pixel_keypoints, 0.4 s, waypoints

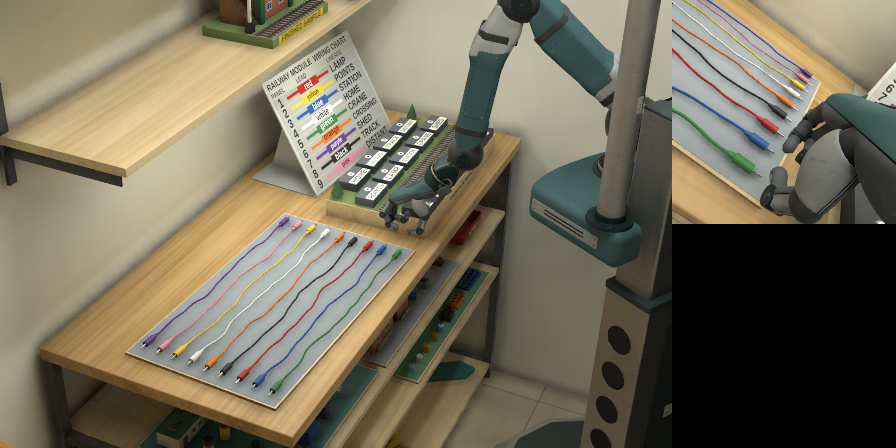R 147 20 2328, -8 92 38, -90 -23 37, 9, tips 17 29 106, 18 65 107, 6 43 74. Base. Camera 2102, 0 -85 -52

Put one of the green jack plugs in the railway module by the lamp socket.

R567468499569547498554541499t500501499i500500500m500500500 B500500500
